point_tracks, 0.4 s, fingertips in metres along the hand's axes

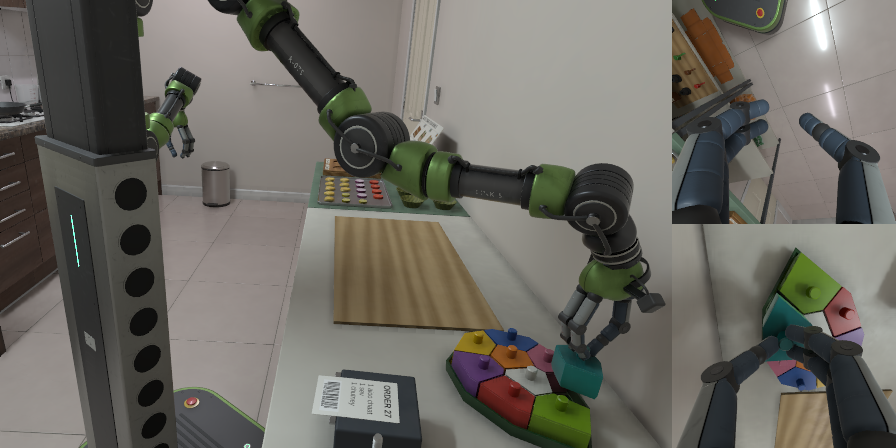R 377 184 684, -17 94 30, -97 -10 -24, 5, tips 0 -13 145, 12 10 146, -12 9 146. L -526 -240 1525, 3 95 31, -89 -12 45, 31, tips 0 25 146, 12 -24 146, -12 -24 146. Base. Camera 1353, 6 -93 -35
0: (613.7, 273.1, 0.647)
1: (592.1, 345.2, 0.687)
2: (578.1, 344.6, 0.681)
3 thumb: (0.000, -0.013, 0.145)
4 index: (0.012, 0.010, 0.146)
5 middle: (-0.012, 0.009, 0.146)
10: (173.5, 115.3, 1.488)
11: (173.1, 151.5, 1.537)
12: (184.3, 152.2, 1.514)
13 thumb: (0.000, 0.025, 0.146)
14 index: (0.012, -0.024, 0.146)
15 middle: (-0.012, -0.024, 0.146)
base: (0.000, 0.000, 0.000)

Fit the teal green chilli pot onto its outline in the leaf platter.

0: (608.2, 287.8, 0.655)
1: (585.8, 357.8, 0.695)
2: (574.5, 357.3, 0.691)
3 thumb: (0.000, -0.005, 0.142)
4 index: (0.012, 0.003, 0.144)
5 middle: (-0.012, 0.002, 0.144)
10: (173.5, 115.3, 1.488)
11: (173.1, 151.5, 1.537)
12: (184.2, 152.2, 1.514)
13 thumb: (0.000, 0.025, 0.145)
